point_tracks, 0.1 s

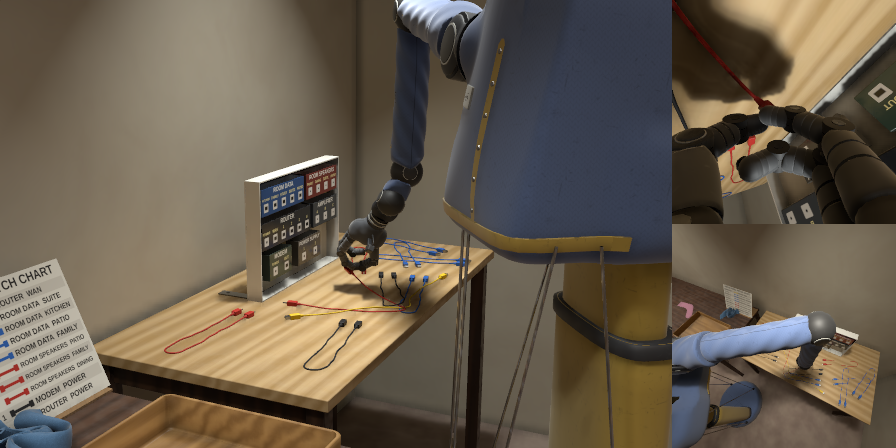R 29 113 2449, -46 66 59, -88 -39 -26, 0, tips 0 -29 169, 15 -16 159, -15 -25 119. Base. Camera 1573, 0 -97 -23
0: (364.5, 235.0, 2.378)
1: (347.7, 262.8, 2.452)
2: (341.7, 260.2, 2.447)
3: (0.000, -0.029, 0.169)
4: (0.015, -0.016, 0.159)
5: (-0.015, -0.025, 0.119)
base: (0.000, 0.000, 0.000)

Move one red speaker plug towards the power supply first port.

0: (369.1, 238.2, 2.398)
1: (355.5, 265.0, 2.479)
2: (349.4, 262.2, 2.476)
3: (0.000, -0.018, 0.164)
4: (0.015, -0.024, 0.154)
